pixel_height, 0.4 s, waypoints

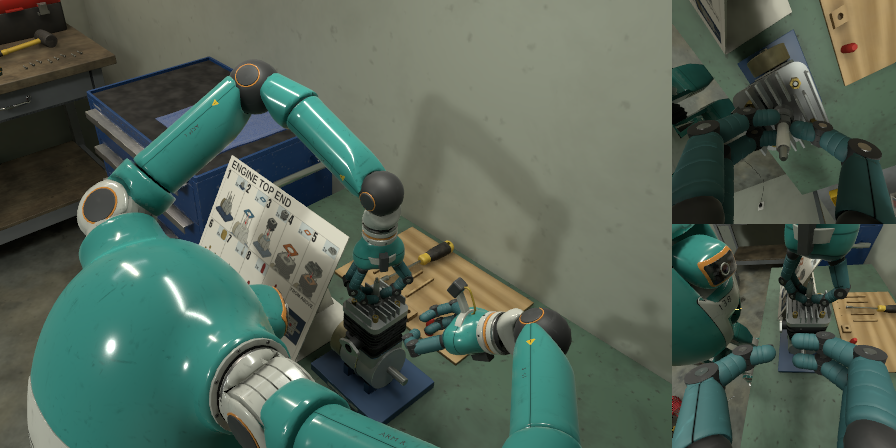R 134 729 696, -59 56 58, 71 1 70, 16, tips 0 -17 129, 12 16 130, -12 16 131. L 77 787 826, 1 100 1, 98 -1 18, 7, tips 0 15 129, 12 -12 131, -12 -7 130. Base. Camera 1017, 0 60 80, 100 0 0

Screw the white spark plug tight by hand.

R417327288500500500501t500499500i500500500m500500500 L376297229502604501493t500496498i500507498m500503499 B500500500
